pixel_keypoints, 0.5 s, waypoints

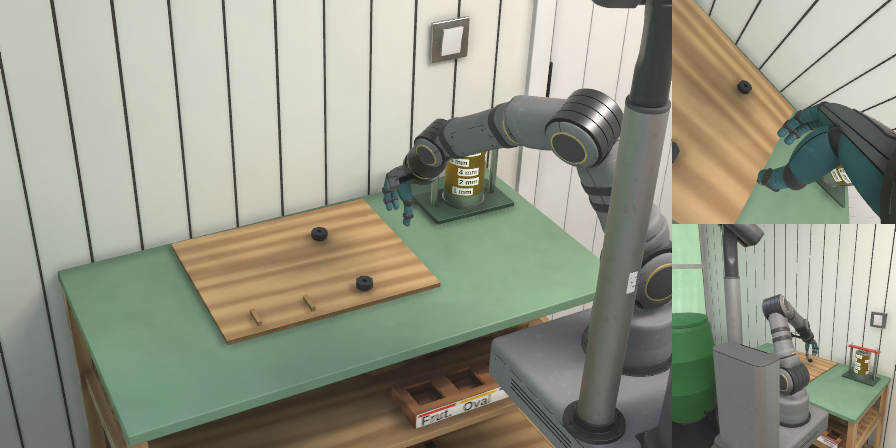R 114 -22 1865, 0 85 53, -40 -49 78, 46, tips 13 10 104, 18 68 105, 4 68 106. Base. Camera 1096, -1 -85 -53

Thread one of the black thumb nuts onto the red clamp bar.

R529474484536576483520545486t500499500i500500500m500500500
